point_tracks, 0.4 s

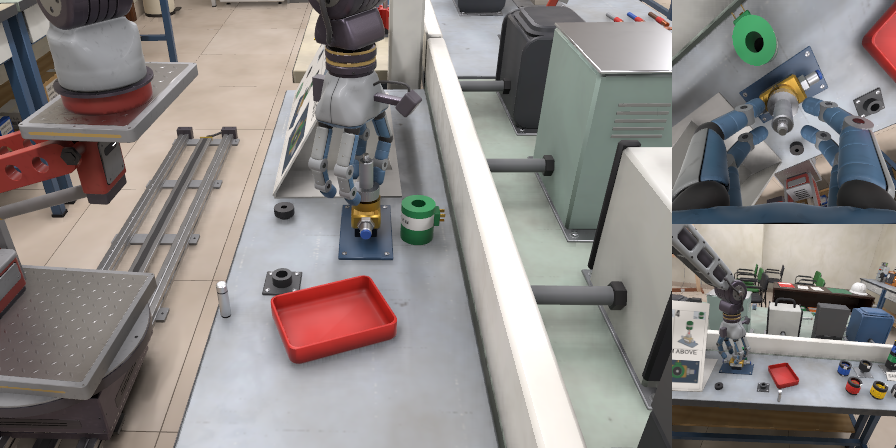R 23 -56 800, 3 84 54, -54 47 -70, 41, tips 19 -28 147, 18 28 147, -18 28 146, -18 -28 146. Base. Camera 463, -2 -84 -54
0: (350.7, 92.4, 0.736)
1: (364.3, 170.9, 0.822)
2: (340.1, 190.4, 0.779)
3: (0.019, -0.028, 0.147)
4: (0.018, 0.028, 0.147)
5: (-0.018, 0.028, 0.146)
6: (-0.018, -0.028, 0.146)
base: (0.000, 0.000, 0.000)

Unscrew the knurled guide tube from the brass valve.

0: (357.6, 90.0, 0.741)
1: (374.9, 173.3, 0.814)
2: (341.2, 181.6, 0.798)
3: (0.019, -0.021, 0.147)
4: (0.018, 0.023, 0.147)
5: (-0.018, 0.024, 0.146)
6: (-0.018, -0.024, 0.146)
